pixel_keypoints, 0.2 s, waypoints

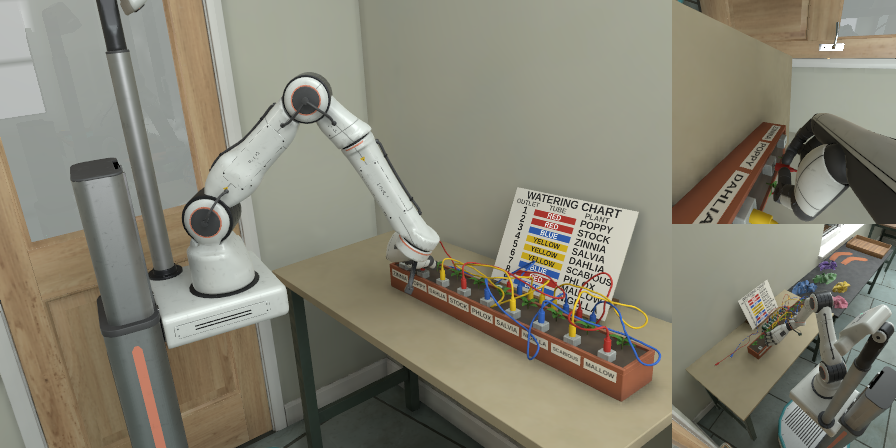R 250 115 1593, 63 31 71, -70 -17 69, 0, tips 23 56 154, 25 84 157, 9 64 90, -14 61 79, -31 59 72. Base. Camera 1558, -10 -94 -33

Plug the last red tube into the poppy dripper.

R564546501590564501584562501t507525484i506474483m500500499r500500499l501500500
